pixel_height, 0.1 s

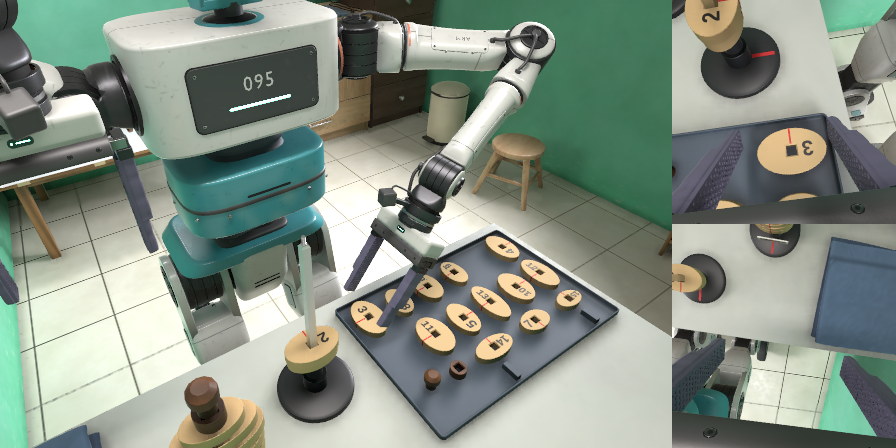R -278 315 356, 0 100 0, -84 0 -54, 128. L 45 605 564, -48 83 -30, -54 0 84, 94. Base. Camera 672, -1 60 80, 100 2 0

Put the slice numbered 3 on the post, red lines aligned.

R081262357500500500500 L368305048500500500500 B500500500
